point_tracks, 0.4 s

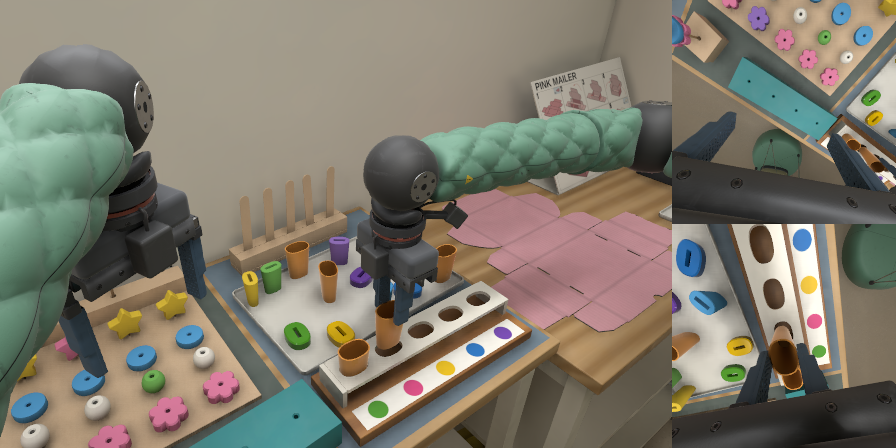R 78 116 692, 1 84 54, 56 44 -70, 31. L -178 92 472, 1 85 53, 53 -46 71, 110. Camera 601, -1 -84 -54
0: (395.5, 234.7, 0.628)
1: (379.1, 296.1, 0.710)
2: (402.5, 316.5, 0.674)
10: (117.1, 210.9, 0.408)
11: (197.8, 282.1, 0.518)
12: (87.4, 363.9, 0.425)

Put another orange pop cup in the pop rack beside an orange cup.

0: (394.7, 255.2, 0.645)
1: (379.9, 313.7, 0.726)
2: (400.5, 332.5, 0.693)
10: (117.1, 210.8, 0.407)
11: (197.8, 282.0, 0.518)
12: (87.4, 363.9, 0.425)
